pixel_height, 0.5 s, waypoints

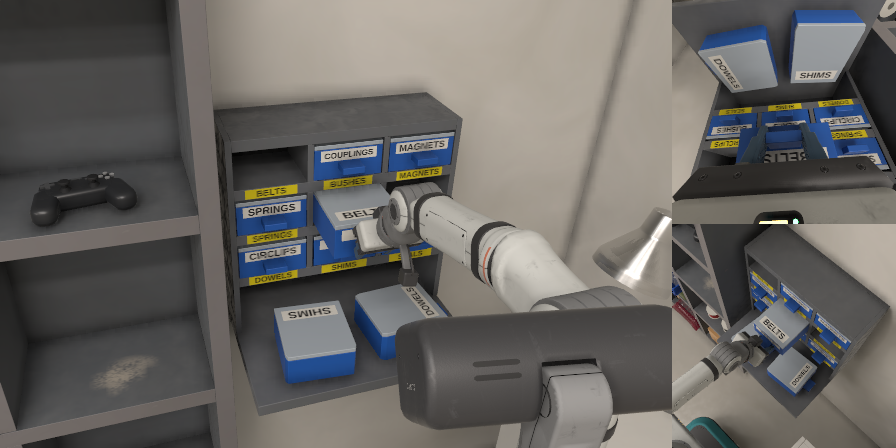R 87 608 934, -21 75 63, -95 0 -32, 44. Base. Camera 868, 2 51 86, 100 -3 0

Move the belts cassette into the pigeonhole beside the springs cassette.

R360259294500500500489 B500500500
